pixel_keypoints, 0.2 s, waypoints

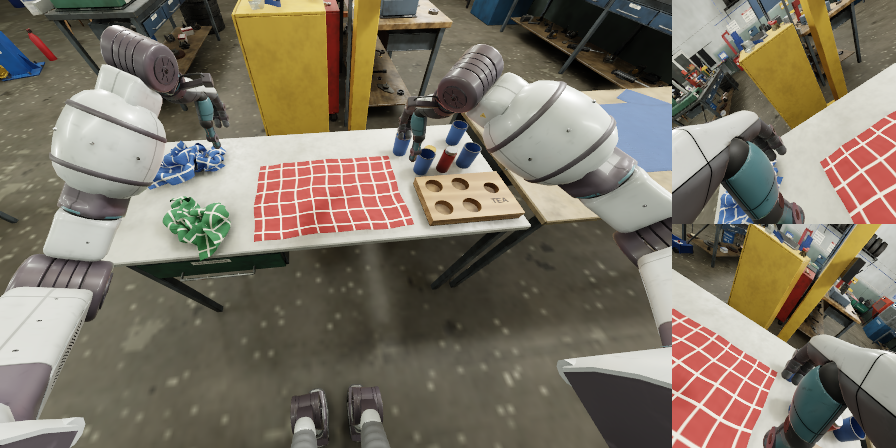R 216 -239 666, 0 56 83, -9 -83 55, 81, tips 22 7 153, 30 108 155, 6 108 154. L -344 -273 660, 0 56 83, 10 83 -55, 80, tips 22 -8 153, 30 -108 155, 6 -108 154. Base. Camera 1444, 0 -55 -84

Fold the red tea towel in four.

R565312641559377638554357607t500514500i500485500m500486500 L393322639407386635409365605t500487500i500515500m500513500 B500500500
